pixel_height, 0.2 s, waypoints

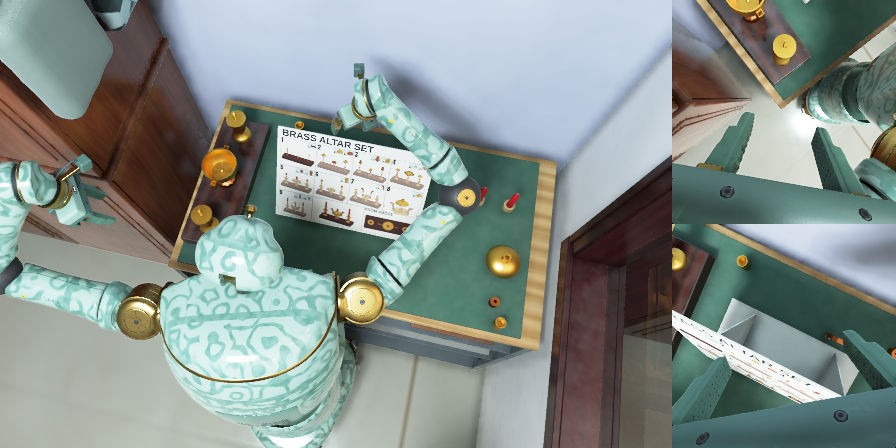R 26 1113 686, -15 95 29, 90 1 43, 110. L -535 1034 425, 28 95 15, 45 1 -89, 58. Base. Camera 1444, -2 94 35, 100 2 0

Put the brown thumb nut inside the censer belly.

R377114323503504500500 L103207410 B500500500
